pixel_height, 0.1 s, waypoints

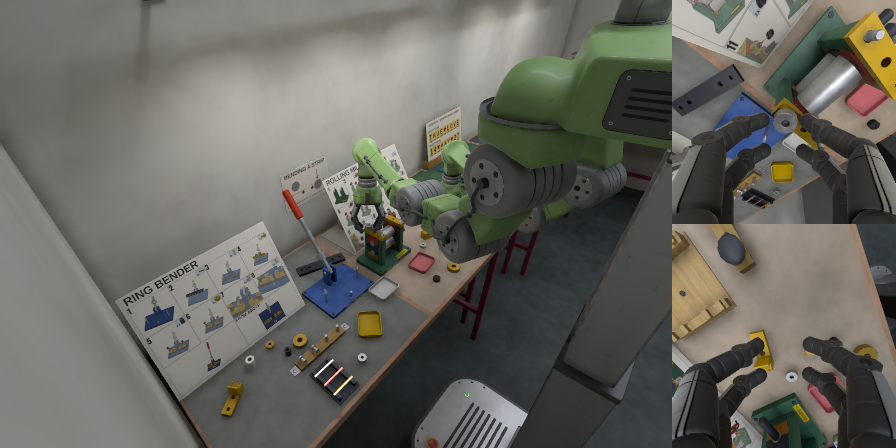R 357 731 1038, 0 100 0, 27 0 -96, 39, tips 18 -27 146, 18 27 146, -18 28 147, -18 -27 146. L 61 675 926, -1 99 -16, 100 0 -7, 30, tips 18 23 147, 18 -23 147, -18 -22 146, -18 22 147. Base. Camera 841, -4 58 82, 100 7 0

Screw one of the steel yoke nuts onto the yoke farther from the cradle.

R445216110500500500499t500500500i500500500m500500499r500500500 L371225166500407500499t500500500i500500500m500499500r500501500 B499500500
